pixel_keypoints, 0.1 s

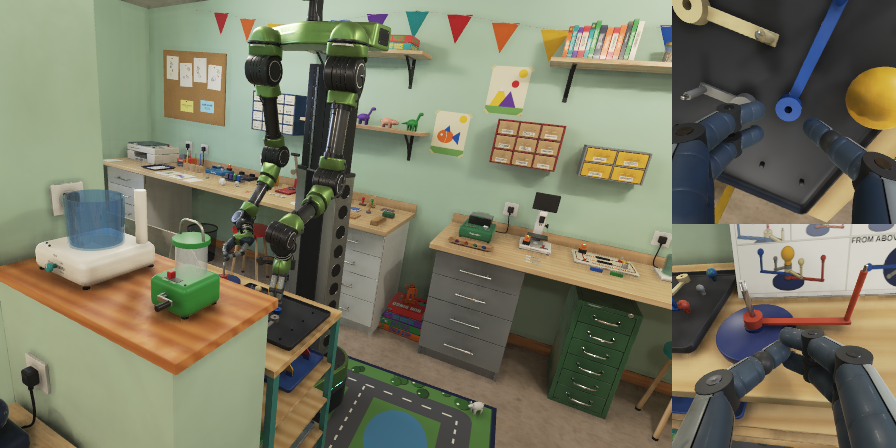R -422 127 1559, -35 57 -74, -94 -20 29, 0, tips 0 -3 144, 12 5 146, -12 5 146. L -189 239 1298, -15 97 18, 12 -17 98, 32, tips 0 25 145, 12 -24 146, -12 -24 146. Base. Camera 1443, 11 -95 -29

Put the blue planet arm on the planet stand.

R408519500396548499389546501t500501500i500499500m500499500 L446556500444605497440611505t500499500i500500500m500500500 B500500500
